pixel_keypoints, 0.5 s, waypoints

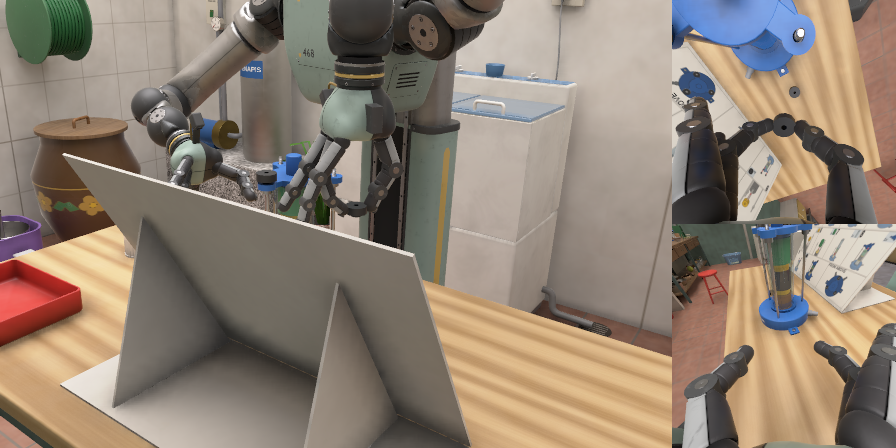R -186 -43 1073, 56 60 -57, -79 20 -58, 70, tips 0 -45 145, 23 101 130, 0 43 147, -23 102 129. L 26 -28 810, -1 93 37, 93 -13 35, 21, tips 0 20 144, 23 -89 140, 0 -19 146, -23 -79 144. Camera 438, 2 -94 -35

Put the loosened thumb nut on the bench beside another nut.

R358403500t500500500i500502499m500500500r500500500 L543474511549605504529608515t500488496i500500500m500517494r500500500
